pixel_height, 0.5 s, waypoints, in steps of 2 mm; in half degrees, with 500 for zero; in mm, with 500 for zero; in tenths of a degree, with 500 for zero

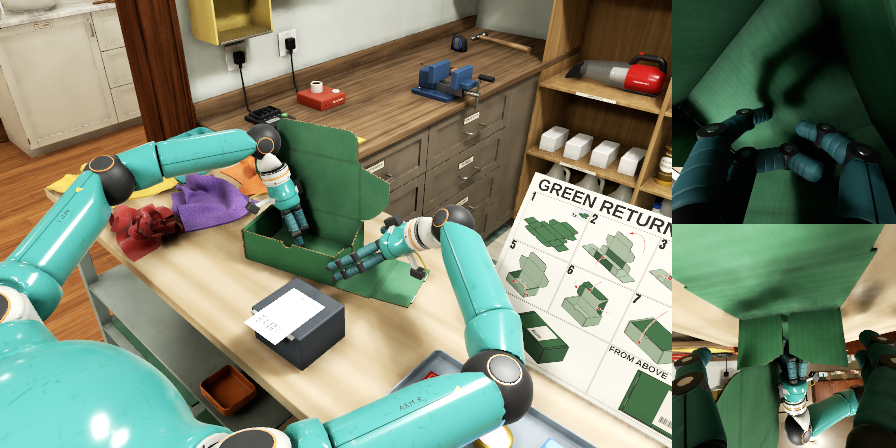R 36 640 874, -65 57 50, -61 1 -79, 126, tips 0 -87 138, 12 86 140, -12 86 139. L -91 678 967, 28 96 -10, -38 21 90, 4, tips 0 21 138, 12 -21 146, -12 22 97. Base. Camera 1555, -1 55 83, 100 2 0

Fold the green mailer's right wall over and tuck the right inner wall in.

R361249474482536498489t500518508i500475507m500475507 L300244432501500502505t500501502i500493503m500500500 B500500500
